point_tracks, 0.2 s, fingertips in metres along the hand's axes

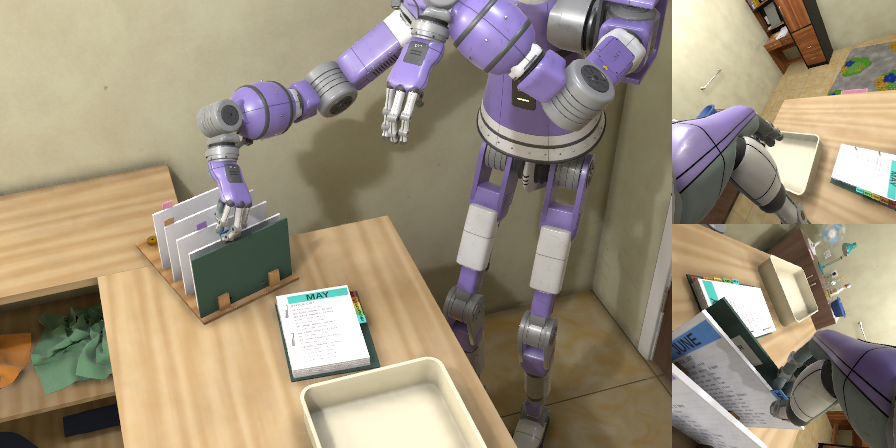R -220 14 1939, -32 87 37, 58 49 -65, 13, tips 15 33 125, 23 60 125, 7 61 125, -10 40 66. L 117 -182 1675, 3 78 62, 49 -56 67, 96, tips 15 12 123, 21 -106 124, 4 -106 125, -13 -107 122. Base. Camera 1378, -4 -78 -62
0: (241.3, 176.3, 1.894)
1: (219.6, 225.9, 1.949)
2: (228.0, 234.2, 1.928)
3 thumb: (0.015, 0.033, 0.125)
4 index: (0.023, 0.060, 0.125)
5 middle: (0.007, 0.061, 0.125)
6 ring: (-0.010, 0.040, 0.066)
10: (404.4, 54.3, 1.600)
11: (418.1, 100.6, 1.714)
12: (388.3, 133.4, 1.636)
13 thumb: (0.015, 0.012, 0.123)
14 index: (0.021, -0.106, 0.124)
15 middle: (0.004, -0.106, 0.125)
16 ring: (-0.013, -0.107, 0.122)
base: (0.000, 0.000, 0.000)

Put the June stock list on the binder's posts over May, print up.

0: (241.2, 176.2, 1.894)
1: (220.8, 227.1, 1.946)
2: (226.7, 232.9, 1.931)
3 thumb: (0.015, 0.039, 0.125)
4 index: (0.023, 0.056, 0.125)
5 middle: (0.007, 0.055, 0.125)
6 ring: (-0.010, 0.040, 0.065)
10: (404.4, 54.4, 1.600)
11: (418.0, 100.7, 1.714)
12: (388.3, 133.5, 1.636)
